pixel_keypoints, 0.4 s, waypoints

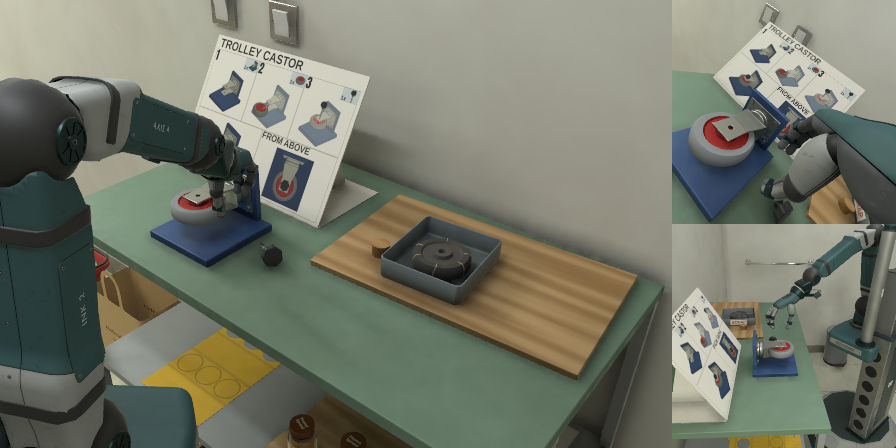R -178 -42 1157, -9 70 71, 40 -62 67, 48, tips 15 16 125, 21 78 125, 5 80 125. Base. Camera 1550, 1 -85 -52

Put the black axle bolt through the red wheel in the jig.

R424427477399507494432475487t500497500i500504500m500501500 B500500500
